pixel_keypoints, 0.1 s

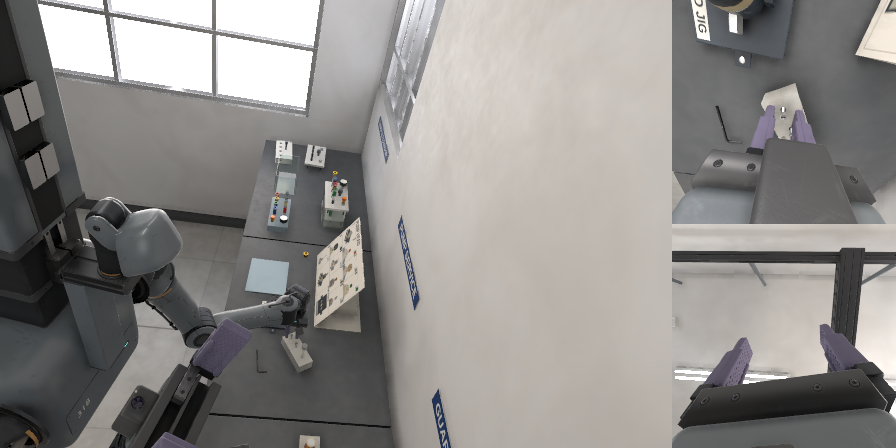R -103 130 342, 53 -62 -58, 19 -58 80, 94. L -163 409 1597, -17 77 62, 99 12 12, 26. Base. Camera 1398, 17 -77 -62

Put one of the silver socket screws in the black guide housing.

R327815500 L459631501458663500452662502 B500500500
